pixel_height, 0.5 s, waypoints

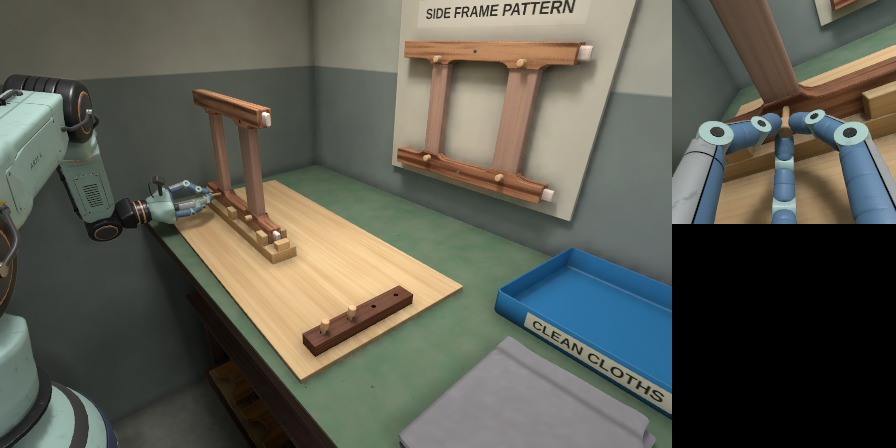R -357 392 958, 80 0 60, 36 80 -48, 8, tips 0 -11 145, 11 7 146, -11 7 146. Base. Camera 467, 0 45 89, 100 1 0

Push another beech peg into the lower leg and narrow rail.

R206196073405500429492t501510495i486493492m515492491 B500500500
